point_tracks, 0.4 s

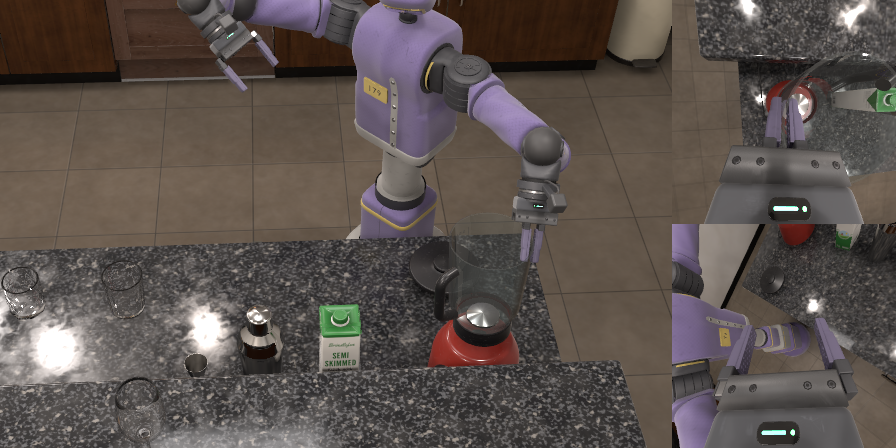R -148 -282 1931, 63 76 15, -72 65 -26, 68. L 320 50 1710, -10 99 11, -99 -10 -2, 6. Camera 2544, 2 -70 -72
0: (213.9, 21.1, 1.913)
1: (273.0, 57.6, 1.943)
2: (238.3, 86.4, 1.920)
10: (537.8, 181.4, 1.697)
11: (521.1, 252.8, 1.710)
12: (536.9, 254.3, 1.710)

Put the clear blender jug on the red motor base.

0: (213.9, 20.9, 1.913)
1: (273.0, 57.3, 1.943)
2: (238.3, 86.1, 1.920)
10: (546.8, 199.3, 1.713)
11: (532.8, 270.2, 1.726)
12: (544.9, 271.2, 1.727)
